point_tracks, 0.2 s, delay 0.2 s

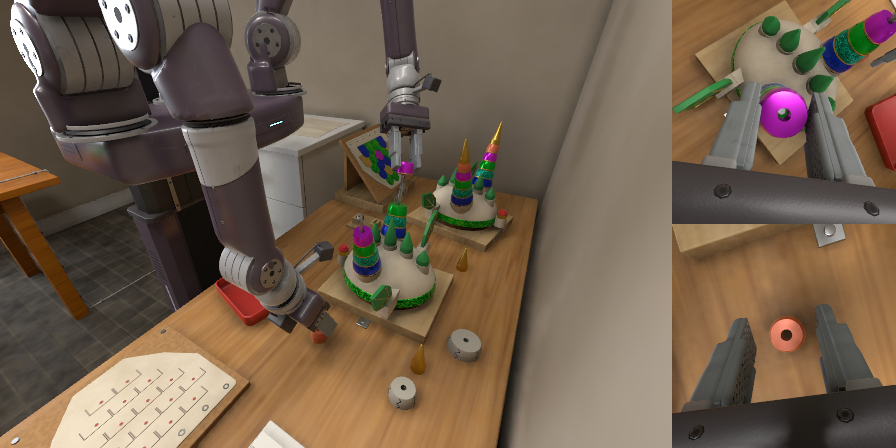R -33 177 569, 33 56 76, 78 29 -55, 45. L 147 -126 649, 0 99 -15, -97 -4 -24, 35. Base. Camera 1251, -3 -86 -51
0: (287.7, 294.3, 0.478)
1: (304.0, 311.2, 0.587)
2: (330.6, 327.8, 0.551)
10: (403.1, 109.3, 0.668)
11: (393.0, 161.6, 0.643)
12: (416.8, 163.8, 0.656)
base: (0.000, 0.000, 0.000)

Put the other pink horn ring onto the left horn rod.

0: (289.4, 303.9, 0.488)
1: (304.8, 318.7, 0.598)
2: (331.2, 335.3, 0.562)
10: (399.7, 128.8, 0.681)
11: (392.0, 180.9, 0.657)
12: (411.1, 182.3, 0.668)
